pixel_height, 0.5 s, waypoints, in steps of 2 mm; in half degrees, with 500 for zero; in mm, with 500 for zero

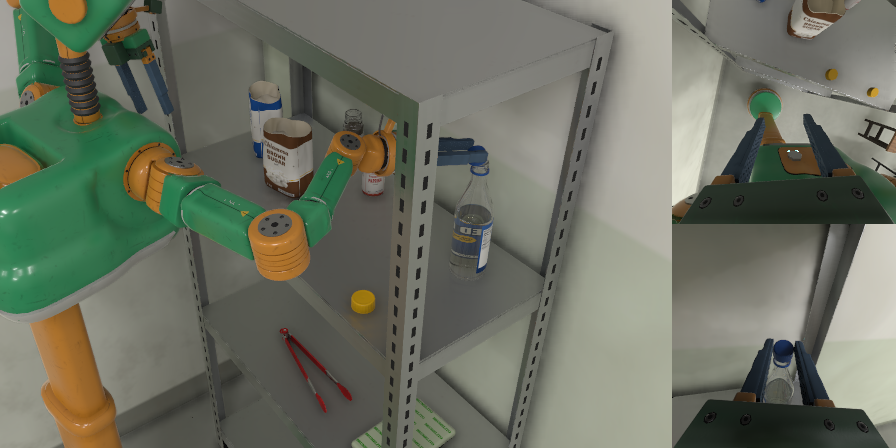R 214 620 1024, 90 21 39, 39 0 -92, 30. L -329 626 1190, 24 97 -5, 84 -24 -49, 56. Camera 1908, 0 60 80, 100 1 0

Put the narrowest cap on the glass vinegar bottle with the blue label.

R478151642495500511470
